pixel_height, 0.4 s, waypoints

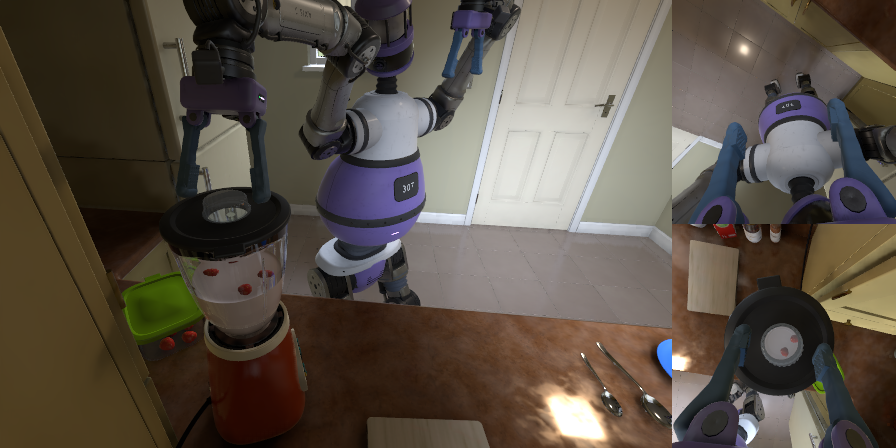R -134 169 373, -6 93 -37, -99 0 15, 78. L 305 94 888, 0 100 0, -79 0 -62, 100. Camera 585, 0 51 86, 100 0 0

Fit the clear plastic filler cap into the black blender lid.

R222132476500500500522 L462070491
